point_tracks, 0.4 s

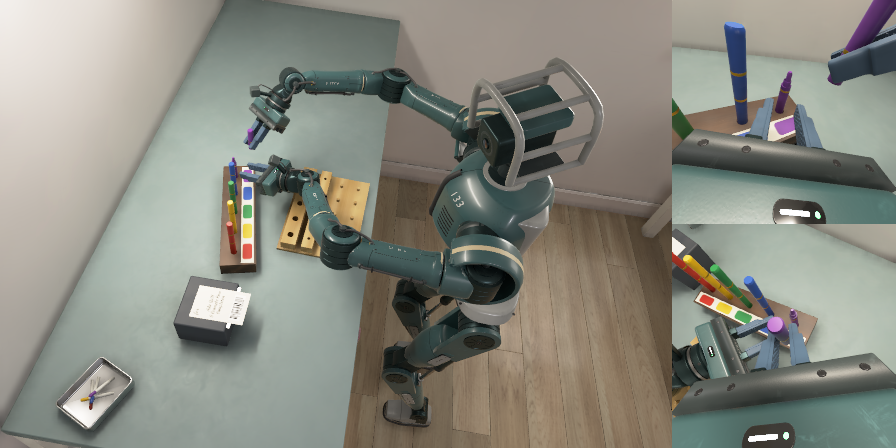R -240 -230 1483, -58 78 24, -67 -62 41, 15. L -253 -153 1511, -86 -22 45, 47 -69 56, 30. Base. Camera 1219, 7 -60 -80
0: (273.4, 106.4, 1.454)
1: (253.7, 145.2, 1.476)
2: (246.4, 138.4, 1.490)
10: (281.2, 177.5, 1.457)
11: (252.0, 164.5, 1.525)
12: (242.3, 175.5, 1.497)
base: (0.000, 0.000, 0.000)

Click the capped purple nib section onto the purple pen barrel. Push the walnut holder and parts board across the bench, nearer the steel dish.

0: (269.2, 108.2, 1.452)
1: (248.1, 145.6, 1.478)
2: (243.9, 141.6, 1.486)
10: (281.2, 177.3, 1.457)
11: (252.0, 164.5, 1.525)
12: (242.3, 175.4, 1.497)
